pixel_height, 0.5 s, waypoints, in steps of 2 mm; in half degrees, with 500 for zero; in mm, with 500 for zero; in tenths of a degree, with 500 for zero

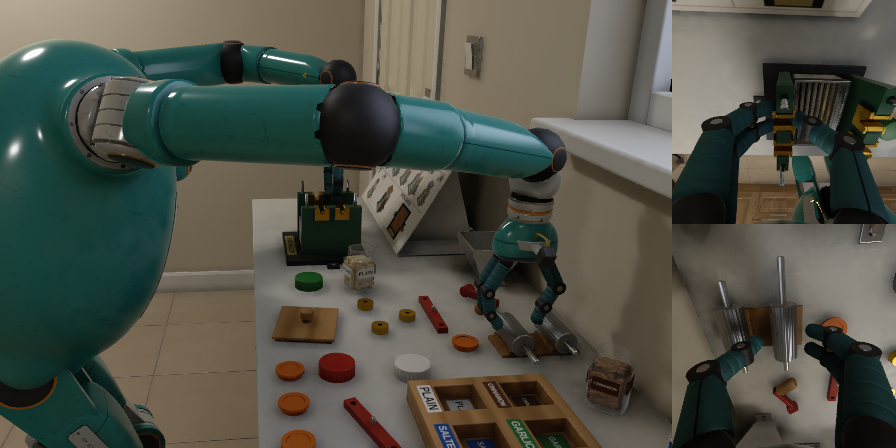R 268 412 840, -1 100 0, -99 -1 -13, 46, tips 0 -32 145, 12 31 147, -12 31 147. L 5 361 1284, -1 100 -1, 11 -1 -99, 16, tips 0 16 145, 12 -17 146, -12 -16 146. Base. Camera 1284, 1 32 95, 100 -2 0

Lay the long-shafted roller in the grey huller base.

R513330423500500499485t500506500i500494500m500494500 L334193462500500500488t500501500i500499500m500499500
